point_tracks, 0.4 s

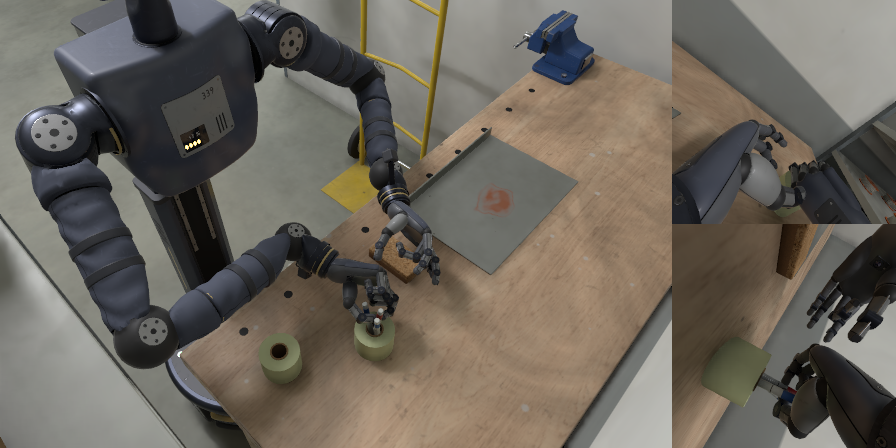R 83 177 936, 35 85 -40, 93 -27 24, 0, tips 18 35 106, 19 54 108, 6 45 63, -10 42 56, -22 42 51. L 119 73 981, -42 79 -45, -90 -32 28, 37, tips 19 -7 125, 21 -85 125, 6 -34 78, -14 -121 116, -31 -112 97. Camera 933, -2 -64 -77
0: (356.9, 262.7, 0.984)
1: (376.0, 323.0, 0.934)
2: (386.1, 319.5, 0.939)
3: (0.018, 0.035, 0.106)
4: (0.019, 0.054, 0.108)
5: (0.006, 0.045, 0.063)
6: (-0.010, 0.042, 0.056)
7: (-0.022, 0.042, 0.051)
10: (419.7, 212.4, 1.036)
11: (383.7, 256.5, 0.990)
12: (412.0, 266.8, 0.973)
13: (0.019, -0.007, 0.125)
14: (0.021, -0.085, 0.125)
15: (0.006, -0.034, 0.078)
16: (-0.014, -0.121, 0.116)
17: (-0.031, -0.112, 0.097)

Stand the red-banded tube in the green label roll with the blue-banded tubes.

0: (356.4, 263.7, 0.986)
1: (375.4, 323.9, 0.936)
2: (385.5, 320.5, 0.941)
3: (0.018, 0.040, 0.104)
4: (0.020, 0.049, 0.104)
6: (-0.011, 0.042, 0.056)
7: (-0.022, 0.041, 0.051)
10: (419.7, 212.3, 1.036)
11: (383.8, 256.5, 0.990)
12: (412.0, 266.7, 0.974)
14: (0.021, -0.086, 0.125)
15: (0.006, -0.033, 0.078)
